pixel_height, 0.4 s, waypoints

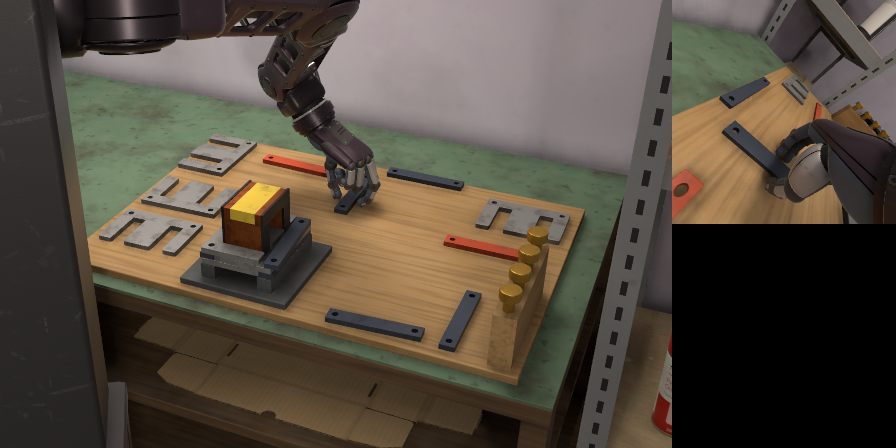R 29 676 1225, 0 100 -3, 92 -1 -38, 28, tips 13 19 105, 20 59 105, 5 60 106, -8 34 56, -17 33 50. Base. Camera 700, 1 51 86, 100 -1 0

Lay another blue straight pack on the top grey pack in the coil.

R349194023500500500479t500507500i500494500m500494500r500500500l500500500 B500501500
